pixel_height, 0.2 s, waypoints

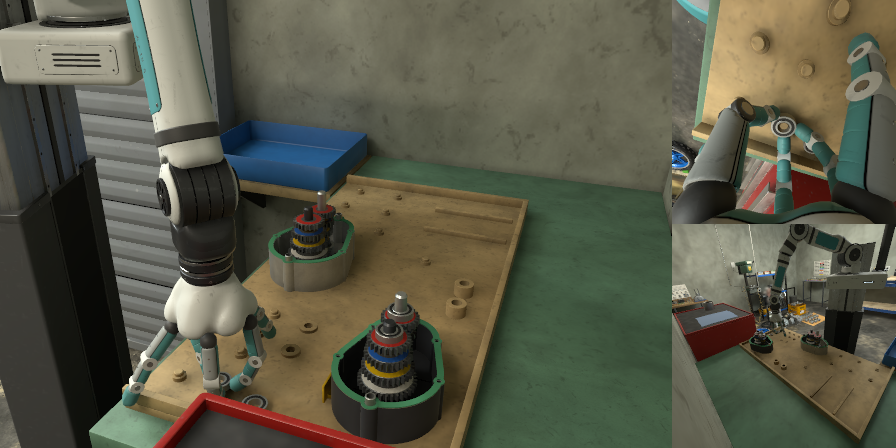R -146 497 598, 0 100 0, 65 0 -76, 28, tips 0 -22 146, 99 -32 140, 13 18 147, -13 19 146, -100 -33 139. Base. Camera 527, 0 43 90, 100 0 0

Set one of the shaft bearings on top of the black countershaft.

R224340071500501500486t500505498i494502503m497497498r503497498l501500502 B500500500
